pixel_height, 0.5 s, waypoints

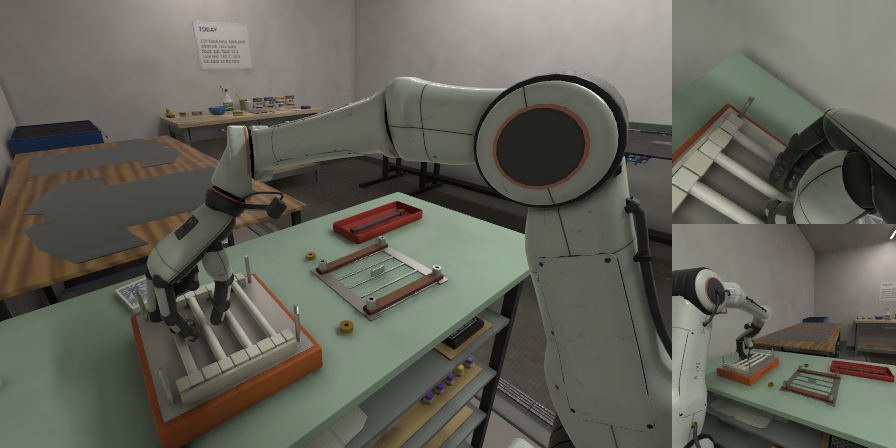R -232 386 455, 2 100 2, -82 3 -58, 20, tips 21 45 177, 33 87 178, 8 86 177, -14 58 90, -31 56 80. Base. Camera 468, -1 42 91, 100 2 0

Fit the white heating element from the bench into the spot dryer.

R200311099500500500521t500491500i500509500m500517502r500499504l501500504 B500500500
